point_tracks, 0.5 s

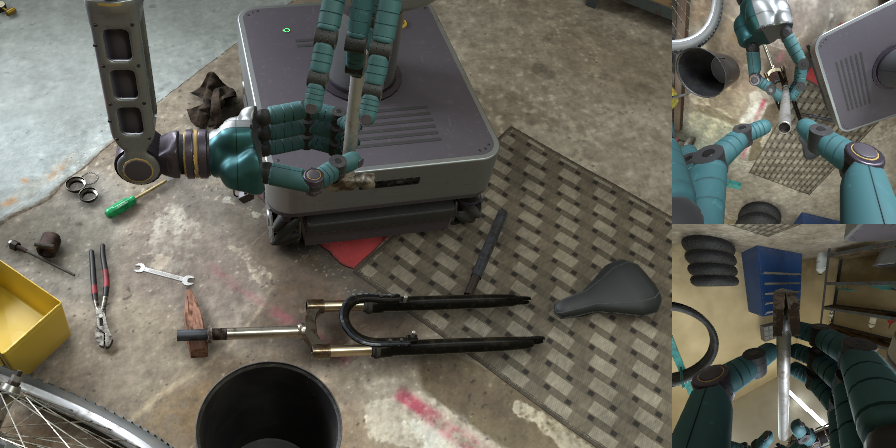R 16 -127 1269, 99 -3 12, -10 -77 63, 15, tips 0 -24 231, 37 21 234, 0 20 234, -37 19 234. L 40 -263 1101, -7 65 76, 22 -73 65, 39, tips 0 35 232, 37 -164 207, 0 -33 234, -37 -153 216. Camera 1402, 7 -64 -76
0: (274.9, 151.3, 1.255)
1: (345.5, 157.0, 1.258)
2: (343.2, 142.6, 1.280)
3: (0.000, -0.024, 0.231)
4: (0.037, 0.021, 0.234)
5: (0.000, 0.020, 0.234)
6: (-0.037, 0.019, 0.234)
10: (369.9, -24.3, 1.010)
11: (365.4, 36.8, 1.120)
12: (357.7, 59.5, 1.082)
13: (0.000, 0.035, 0.232)
14: (0.037, -0.164, 0.207)
15: (0.000, -0.033, 0.234)
16: (-0.037, -0.153, 0.216)

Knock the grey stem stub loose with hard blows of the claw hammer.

0: (261.2, 161.5, 1.266)
1: (329.9, 167.5, 1.284)
2: (328.5, 159.1, 1.297)
3: (0.000, -0.007, 0.225)
4: (0.037, 0.013, 0.231)
5: (0.000, 0.010, 0.230)
6: (-0.037, 0.010, 0.230)
10: (380.6, -40.1, 0.994)
11: (371.7, 22.9, 1.104)
12: (365.9, 45.7, 1.066)
16: (-0.037, -0.162, 0.208)
